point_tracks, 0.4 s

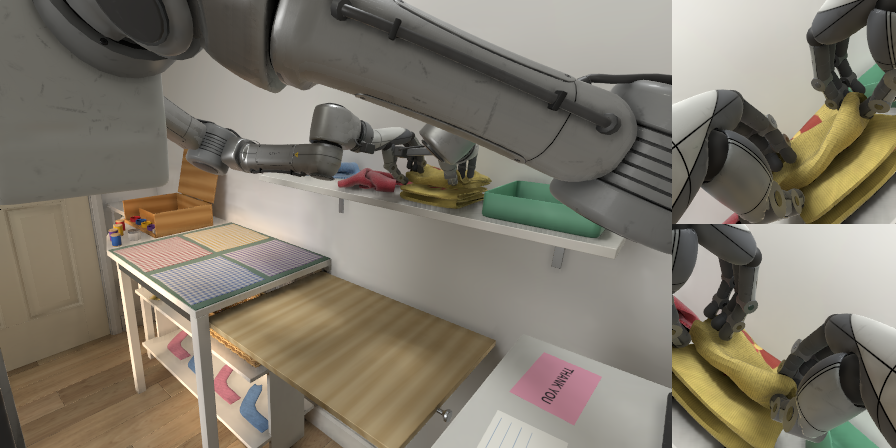R 252 -94 814, 26 64 73, 34 -76 55, 5, tips 18 47 129, 24 68 134, 6 69 133, -12 70 131. L 171 -116 880, 46 69 55, -72 66 -22, 27, tips 15 -29 134, 25 -72 135, 6 -72 135, -11 -72 131. Base. Camera 1299, 2 -96 -29
0: (452.1, 132.8, 0.727)
1: (453.2, 182.8, 0.807)
2: (455.1, 174.6, 0.821)
3: (0.018, 0.047, 0.129)
4: (0.024, 0.068, 0.134)
5: (0.006, 0.069, 0.133)
6: (-0.012, 0.070, 0.131)
10: (389.8, 128.4, 0.814)
11: (403.0, 178.4, 0.875)
12: (416.9, 165.7, 0.885)
13: (0.015, -0.029, 0.134)
14: (0.025, -0.072, 0.135)
15: (0.006, -0.072, 0.135)
16: (-0.011, -0.072, 0.131)
base: (0.000, 0.000, 0.000)

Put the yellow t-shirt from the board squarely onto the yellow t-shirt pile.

0: (451.5, 127.3, 0.718)
1: (452.5, 179.2, 0.797)
2: (454.9, 169.3, 0.813)
3: (0.016, 0.042, 0.132)
4: (0.024, 0.067, 0.134)
5: (0.006, 0.069, 0.134)
6: (-0.012, 0.068, 0.131)
10: (387.8, 124.7, 0.808)
11: (399.9, 176.4, 0.868)
12: (416.3, 161.4, 0.880)
13: (0.014, -0.021, 0.135)
15: (0.006, -0.073, 0.135)
